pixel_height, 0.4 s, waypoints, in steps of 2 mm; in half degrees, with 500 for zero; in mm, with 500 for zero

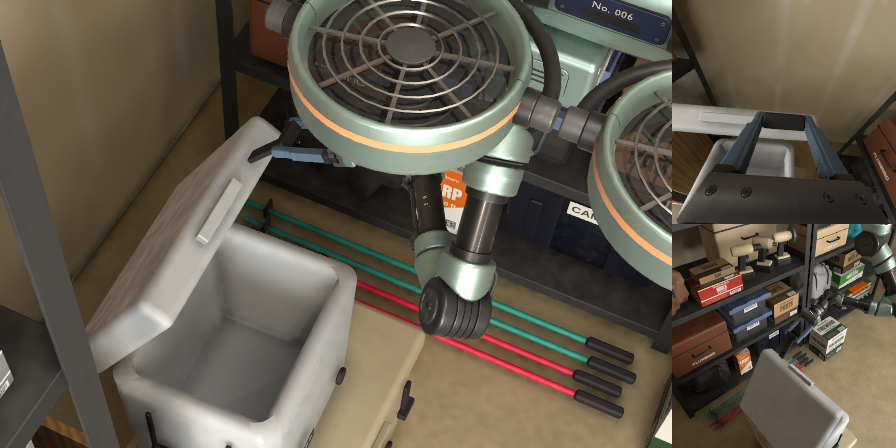R -29 1412 1179, -85 39 36, 39 0 92, 57. Camera 2627, 3 81 58, 100 -3 0

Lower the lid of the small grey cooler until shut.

R351193563494499487490
